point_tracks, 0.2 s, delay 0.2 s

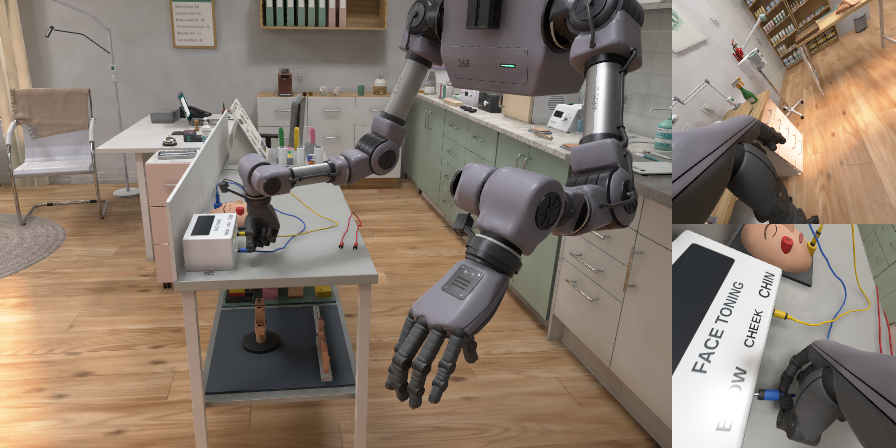R -219 76 1392, -18 98 -10, 24 14 96, 0, tips 13 40 107, 21 53 111, 5 45 63, -12 43 56, -28 40 51. L 120 174 648, -1 94 33, 84 -17 52, 96, tips 15 12 123, 26 -105 124, 5 -106 125, -16 -106 122, -40 -102 103. Base. Camera 559, 1 -94 -33
0: (259.3, 206.9, 1.404)
1: (248.6, 252.0, 1.383)
2: (251.6, 252.7, 1.402)
3: (0.013, 0.040, 0.107)
4: (0.021, 0.053, 0.111)
5: (0.005, 0.045, 0.063)
6: (-0.012, 0.043, 0.056)
7: (-0.028, 0.040, 0.051)
10: (442.6, 276.7, 0.609)
11: (469.5, 353.6, 0.678)
12: (397.6, 383.8, 0.618)
13: (0.015, 0.012, 0.123)
14: (0.026, -0.105, 0.124)
15: (0.005, -0.106, 0.125)
16: (-0.016, -0.106, 0.122)
17: (-0.040, -0.102, 0.103)
base: (0.000, 0.000, 0.000)

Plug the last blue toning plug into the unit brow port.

0: (254.6, 204.9, 1.397)
1: (243.5, 250.0, 1.374)
2: (246.1, 250.8, 1.394)
3: (0.019, 0.056, 0.098)
4: (0.020, 0.035, 0.097)
6: (-0.012, 0.042, 0.056)
10: (441.4, 276.3, 0.608)
11: (468.3, 353.4, 0.678)
12: (396.2, 383.5, 0.617)
